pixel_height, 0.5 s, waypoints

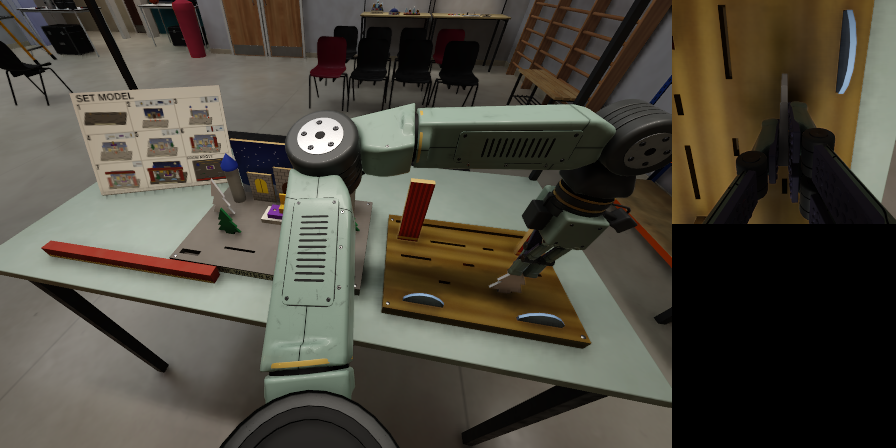R 344 381 291, 0 100 0, -20 0 -98, 5. Base. Camera 468, 0 69 73, 100 0 0

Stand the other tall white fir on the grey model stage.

R522251118500499499495 B500500500
